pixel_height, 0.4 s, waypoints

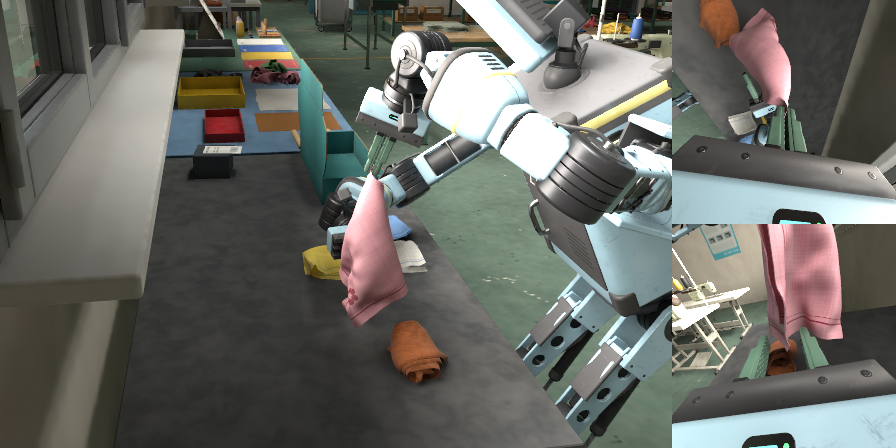R 83 566 1122, 33 11 -94, -94 0 -33, 42. L 69 366 1099, -30 93 21, -93 -34 14, 3. Base. Camera 710, 1 40 92, 100 -2 0

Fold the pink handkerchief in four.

R378270142 L372165344500500500497 B500500500
